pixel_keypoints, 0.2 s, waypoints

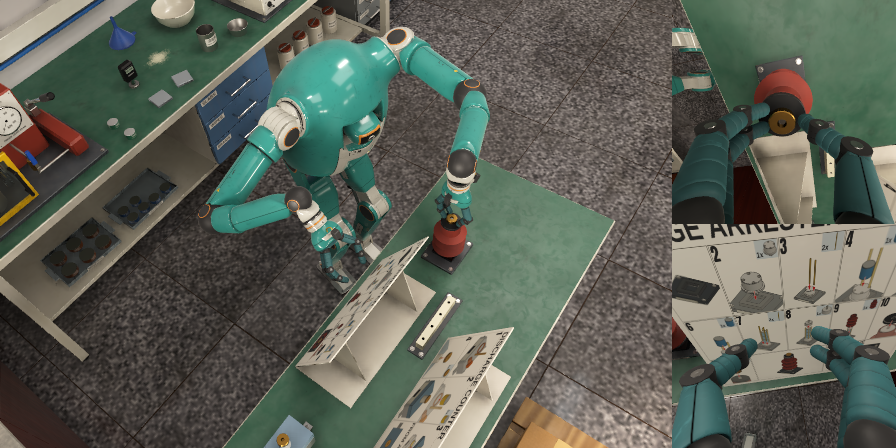R 43 119 1543, 60 77 20, -68 63 -38, 59, tips 0 -39 145, 12 38 147, -12 37 146. L 330 -19 1625, 8 56 83, 63 62 -47, 31, tips 0 24 146, 12 -24 147, -12 -24 147. Base. Camera 1531, -8 -57 -82

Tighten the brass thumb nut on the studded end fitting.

R488513500526549501504580499t500500500i500500500m500501500 L619450500621496501610481499t500494500i500505500m500505500 B500500500
